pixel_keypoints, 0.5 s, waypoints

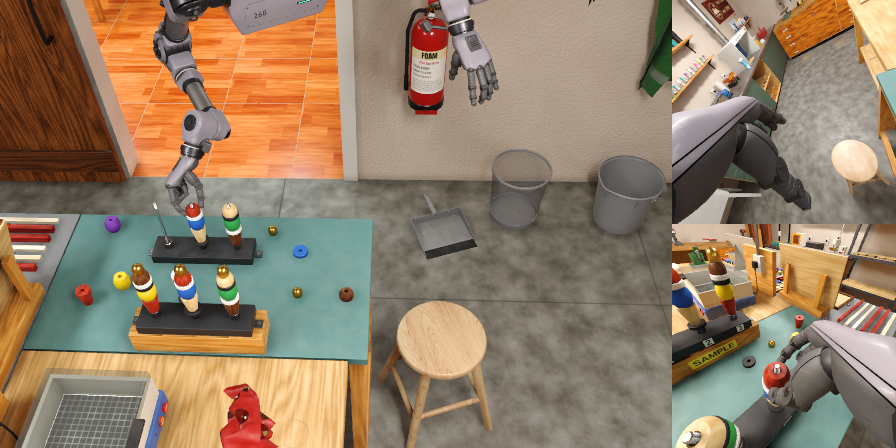R -391 -45 1829, 31 89 33, -89 39 -22, 21, tips 15 21 124, 22 70 126, 5 45 63, -12 43 56, -28 40 51. L 328 -346 1727, 5 68 73, -44 -65 62, 96, tips 15 12 123, 26 -105 124, 5 -106 125, -16 -106 122, -40 -102 103. Base. Camera 1482, -5 -68 -73

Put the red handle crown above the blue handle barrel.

R329397514353453513336462513t500498500i500504500m500499502r500499502l500499502 B500500500
